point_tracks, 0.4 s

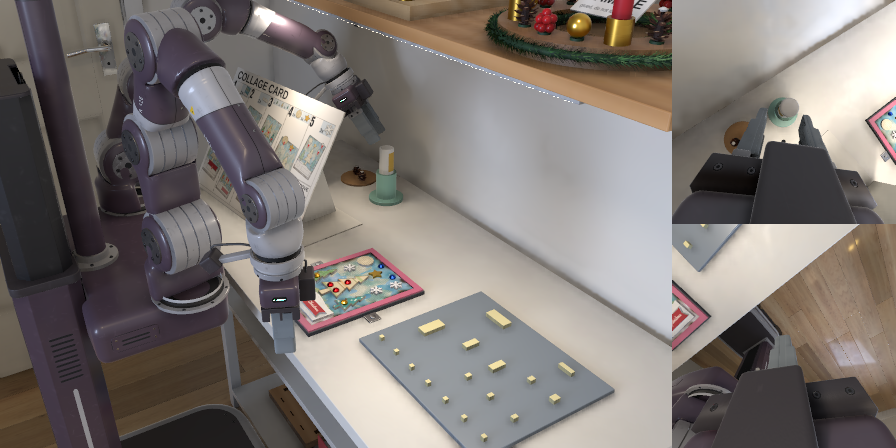R -71 164 942, 3 87 49, 8 49 -87, 0. L 87 -203 1521, 56 78 28, -24 47 -85, 47. Base. Camera 1495, -3 -88 -48
0: (277.6, 269.1, 0.883)
1: (284.0, 337.0, 0.951)
2: (284.1, 346.3, 0.933)
10: (344.3, 87.2, 1.488)
11: (371.0, 137.7, 1.492)
12: (376.8, 127.0, 1.549)
base: (0.000, 0.000, 0.000)

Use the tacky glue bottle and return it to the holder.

0: (277.5, 269.2, 0.883)
1: (283.9, 337.1, 0.950)
2: (284.1, 346.3, 0.933)
10: (345.2, 89.8, 1.487)
11: (371.4, 140.5, 1.490)
12: (377.8, 129.8, 1.547)
